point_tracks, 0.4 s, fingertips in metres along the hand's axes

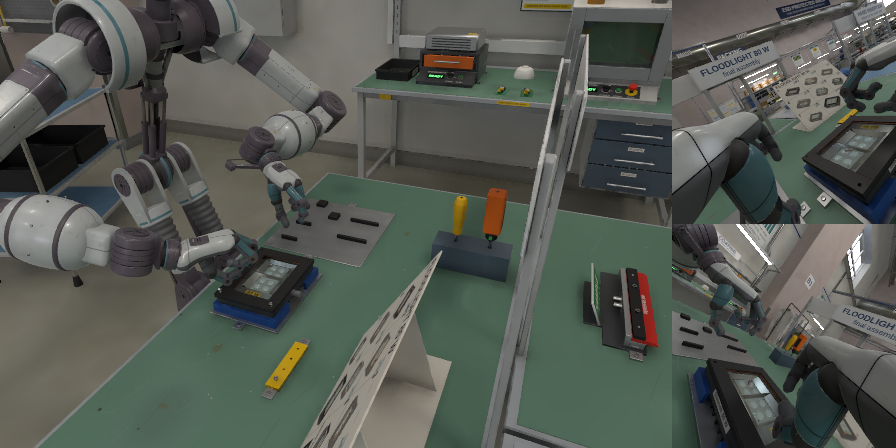R -206 110 1102, 53 62 58, 78 -63 -4, 5, tips 24 40 133, 26 76 135, 9 54 93. L -110 -8 1268, 25 96 13, -61 6 79, 39, tips 22 -16 149, 23 -95 143, 8 -55 93. Base. Camera 1550, -3 -86 -51
0: (210.0, 239.6, 1.033)
1: (241.4, 274.3, 1.103)
2: (249.7, 267.6, 1.102)
3 thumb: (0.024, 0.040, 0.133)
4 index: (0.026, 0.076, 0.135)
5 middle: (0.009, 0.054, 0.093)
10: (281.1, 176.0, 1.253)
11: (287.4, 220.7, 1.291)
12: (299.5, 219.3, 1.245)
13 thumb: (0.022, -0.016, 0.149)
14 index: (0.023, -0.095, 0.143)
15 middle: (0.008, -0.055, 0.093)
base: (0.000, 0.000, 0.000)

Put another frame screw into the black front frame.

0: (203.9, 242.8, 1.026)
1: (237.7, 276.4, 1.096)
2: (245.8, 269.4, 1.094)
10: (283.7, 180.0, 1.228)
11: (285.5, 225.5, 1.262)
12: (293.6, 226.4, 1.232)
13 thumb: (0.024, -0.030, 0.134)
14 index: (0.026, -0.080, 0.135)
